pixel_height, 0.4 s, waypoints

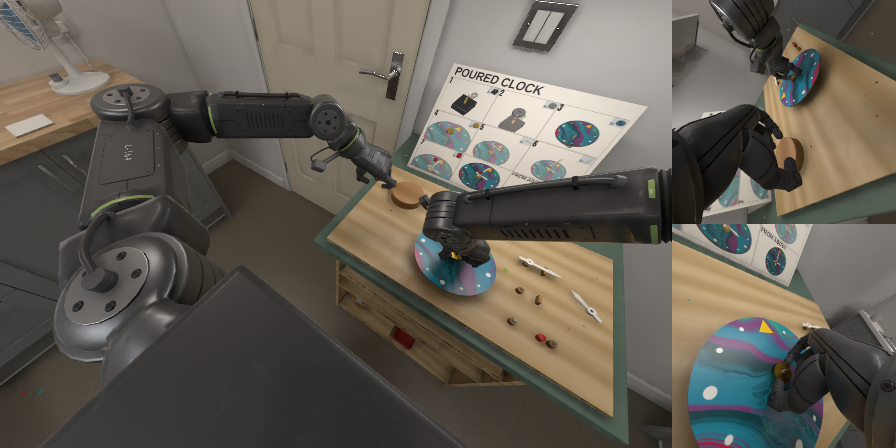R 274 459 245, 0 100 0, 99 0 13, 14, tips 15 21 91, 14 57 92, 5 37 53, -8 35 47, -18 35 43. L 96 382 400, 19 95 26, -89 6 45, 18, tips 14 -18 90, 14 -61 91, 5 -37 62, -8 -34 55, -18 -33 50. Base. Camera 503, 0 80 59, 100 0 0

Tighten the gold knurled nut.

R455255047500397501508t499494500i500506499m500499506r500499505l501497504 L375184121500500500499t500500500i500500500m501500500r500501500l501500500 B500500500
